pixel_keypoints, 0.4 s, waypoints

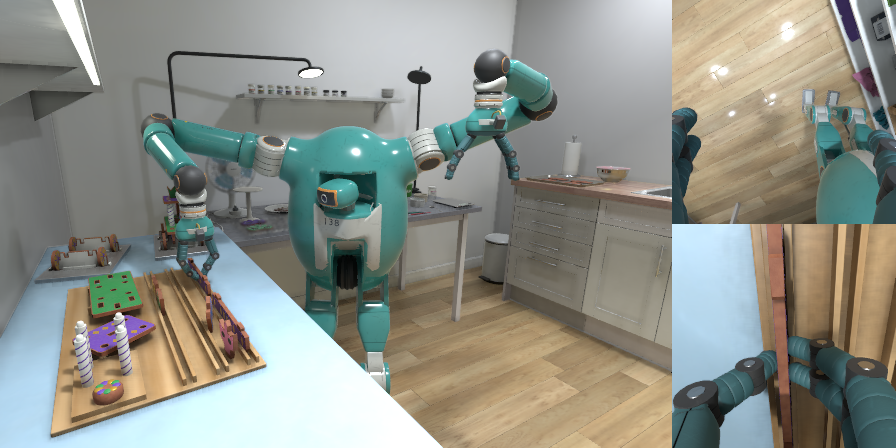R -348 123 1003, 0 97 25, -85 13 -50, 3, tips 0 -12 145, 12 9 147, -12 9 147. L 341 -118 923, 0 97 25, -100 -1 3, 126, tips 0 75 145, 12 -74 147, -12 -74 147. Base. Camera 414, 0 -97 -25

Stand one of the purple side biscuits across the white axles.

R343479507351547505344549509t500508496i500493497m500493497 L648344500 B500500500
